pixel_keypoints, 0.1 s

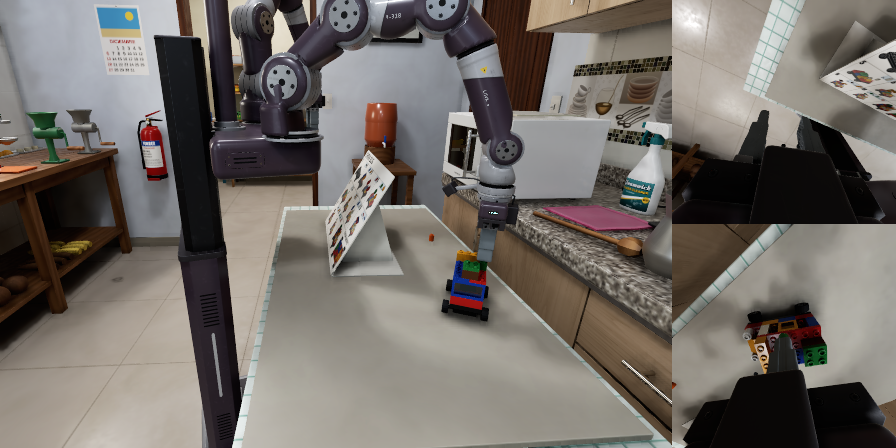R 314 65 756, -1 94 34, -37 32 -88, 0. L -87 -353 1321, -1 94 34, 33 33 -89, 40. Base. Camera 1262, 1 -94 -34

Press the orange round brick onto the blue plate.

R656463500 L475305500478357500473355500 B500500500
